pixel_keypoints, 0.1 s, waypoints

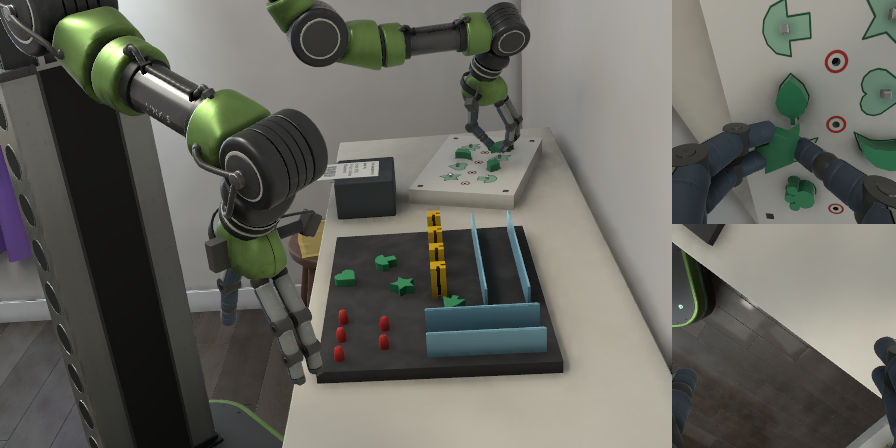R -77 123 894, 10 90 43, 63 27 -73, 126, tips 0 -75 146, 12 74 147, -12 74 147. L 318 -159 1632, 30 86 41, -79 -1 61, 14, tips 0 15 144, 12 -14 146, -12 -18 146. Base. Camera 656, -11 -90 -42

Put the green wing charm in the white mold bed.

R412522499392635499468711499 L651290516653376512663376517t500482492i500514495m500516494 B500500500
